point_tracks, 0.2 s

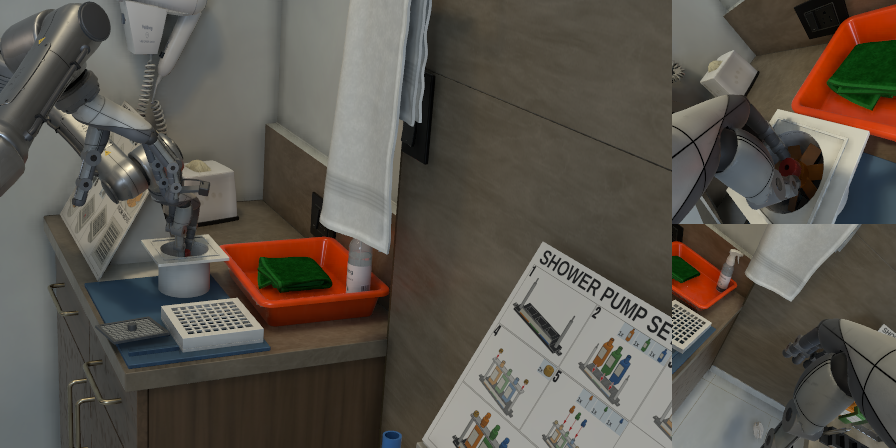R -291 -43 1497, -6 94 32, 93 -6 35, 104, tips 9 -10 133, 25 112 135, 7 113 135, -11 113 131. L -290 48 2085, -6 94 33, -19 31 -93, 9, tips 16 -32 134, 17 -68 135, 7 -47 79, -11 -43 70. Base. Camera 818, 6 -95 -32
0: (122.5, 106.3, 1.458)
1: (77.0, 194.4, 1.475)
2: (167.4, 189.6, 1.519)
3: (0.009, -0.010, 0.133)
4: (0.025, 0.112, 0.135)
5: (0.007, 0.113, 0.135)
6: (-0.011, 0.113, 0.131)
10: (184.4, 188.5, 2.046)
11: (180.8, 250.9, 2.072)
12: (185.7, 245.9, 2.099)
13: (0.016, -0.032, 0.134)
14: (0.017, -0.068, 0.135)
15: (0.007, -0.047, 0.079)
16: (-0.011, -0.043, 0.070)
base: (0.000, 0.000, 0.000)

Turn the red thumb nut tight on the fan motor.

0: (122.8, 106.4, 1.458)
1: (77.3, 194.5, 1.475)
2: (167.7, 189.8, 1.519)
10: (183.5, 188.4, 2.046)
11: (179.1, 249.7, 2.077)
12: (186.8, 247.2, 2.092)
13: (0.017, -0.046, 0.130)
14: (0.019, -0.054, 0.130)
15: (0.007, -0.047, 0.075)
16: (-0.011, -0.043, 0.067)
